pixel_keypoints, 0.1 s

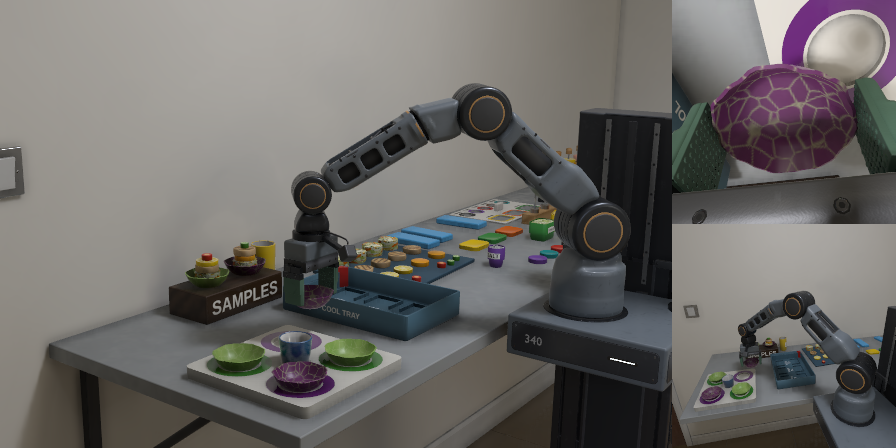R -46 126 1669, 0 97 22, -61 18 -77, 86. Base. Camera 609, 1 -97 -23

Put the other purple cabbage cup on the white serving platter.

R471507498488591497454610499 B500500500
